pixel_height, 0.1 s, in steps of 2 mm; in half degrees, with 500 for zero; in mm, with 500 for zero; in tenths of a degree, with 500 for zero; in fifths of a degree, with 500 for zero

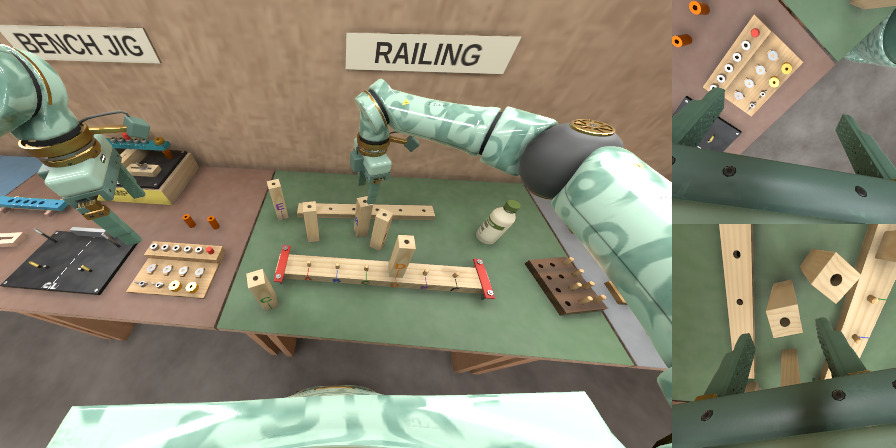R 79 414 440, 0 100 0, 27 0 -96, 61. L -360 311 272, 0 100 -1, 42 -1 -91, 110. Base. Head -1 52. Camera 1417, 0 78 62, 100 0 0

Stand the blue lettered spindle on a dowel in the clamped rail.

R365194492500500500497 L132212553 B500500500
